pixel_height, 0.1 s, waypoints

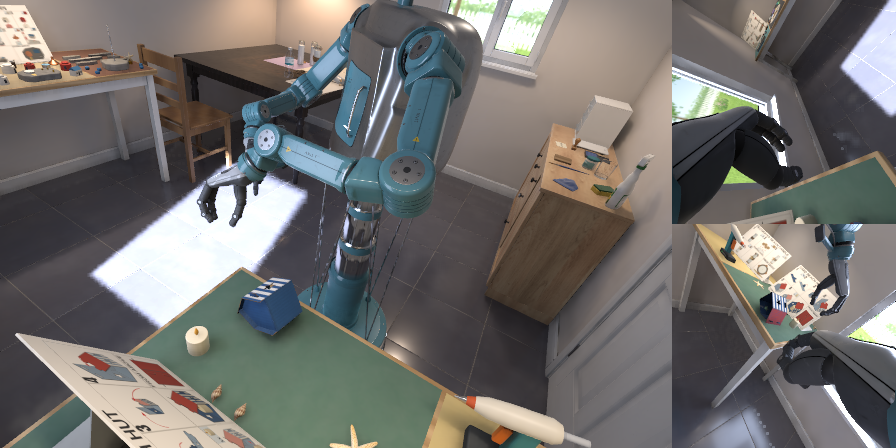R -168 564 923, 6 99 -16, -3 -16 -99, 0, tips 33 78 94, 29 110 121, 5 40 64. L -190 488 634, -7 96 -29, 97 0 -23, 34, tips 15 -23 124, 24 -71 125, 6 -72 125. Base. Camera 687, 9 59 80, 99 -14 0

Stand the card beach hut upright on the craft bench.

R255184123500500500500t500500500i500501500m500500500 L222218198501500500499t499500500i500500500m500500499 B493474499
